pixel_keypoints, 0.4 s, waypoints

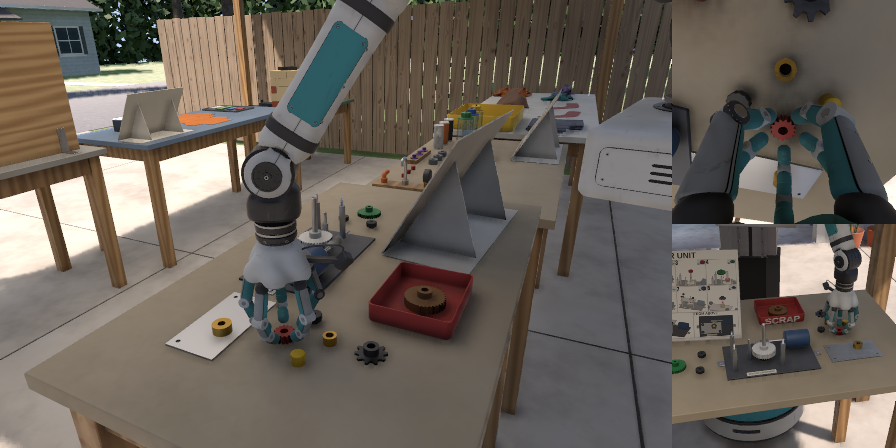R -81 158 718, 3 93 37, -89 19 -41, 41, tips 0 -29 146, 27 -9 146, 17 23 146, -17 23 146, -27 -9 146. Camera 438, -3 -93 -37

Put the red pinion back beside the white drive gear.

R443554505462649502433662508t500507500i494502500m496495500r503495500l506503500
